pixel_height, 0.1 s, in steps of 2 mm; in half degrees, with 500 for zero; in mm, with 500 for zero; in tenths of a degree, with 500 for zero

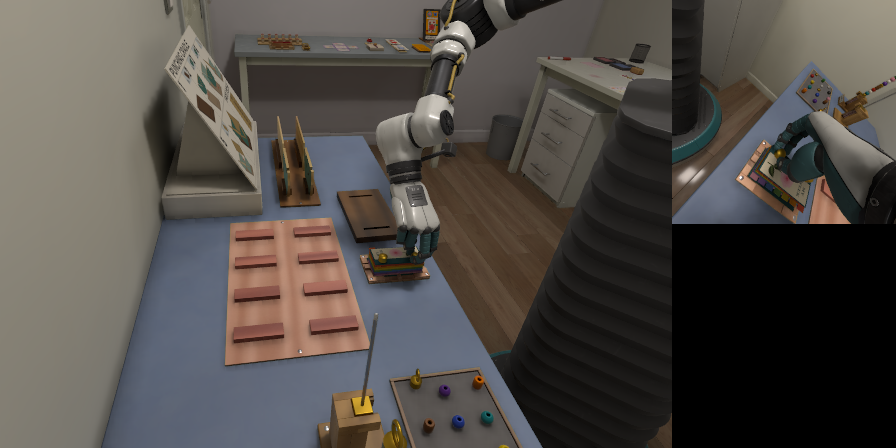R 181 498 636, 0 100 0, 31 0 -95, 6, tips 10 38 123, 25 58 125, 6 59 125, -10 42 56, -22 42 51. Base. Camera 1310, 3 57 82, 100 -5 0

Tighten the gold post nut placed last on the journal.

R414251407500496500504t500497500i500503500m500503500r500500500l501499501 B500500500
